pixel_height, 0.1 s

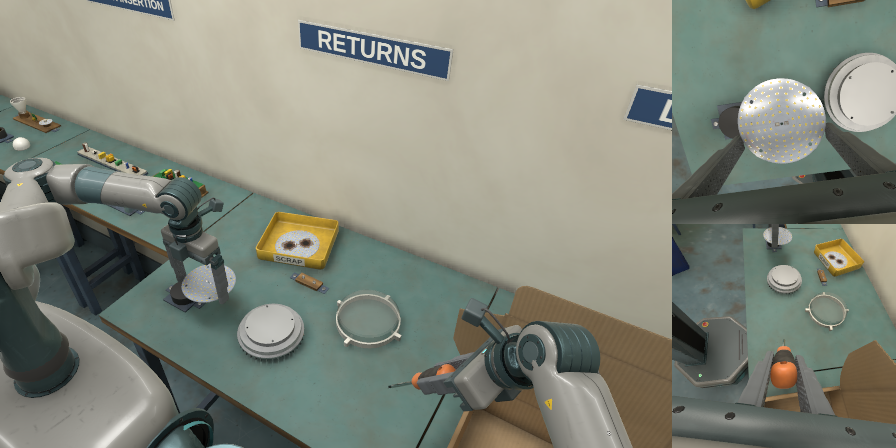R 151 696 461, -39 82 42, 74 0 68, 32. L -330 860 825, 0 100 0, 85 0 -53, 126. Base. Camera 968, -1 63 78, 100 1 0

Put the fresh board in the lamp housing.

R434377273500500500468 L203287107500500500495 B500500500
